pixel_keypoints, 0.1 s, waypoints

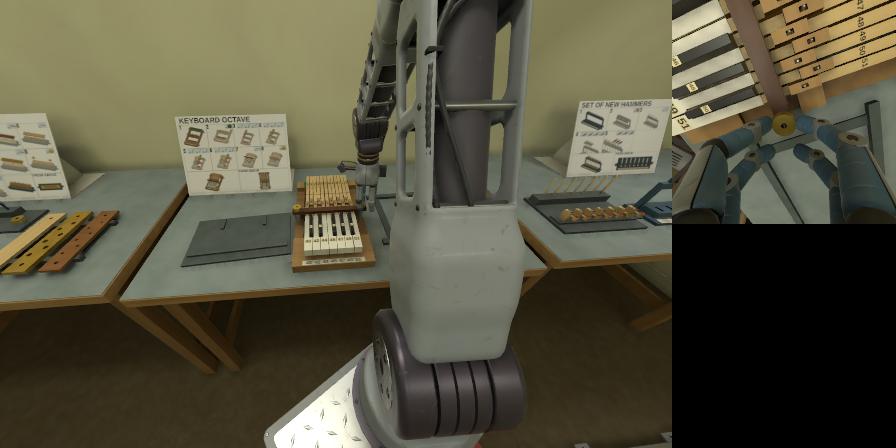R 100 -67 729, 7 75 66, 23 -66 72, 23, tips 19 -19 146, 18 20 146, -18 18 146, -18 -18 146. Base. Head -35 43. Camera 542, 0 -74 -68

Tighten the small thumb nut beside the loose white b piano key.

R531418502529476496530461506t500499500i500501500m500495500r500505500 B500500500 E501501
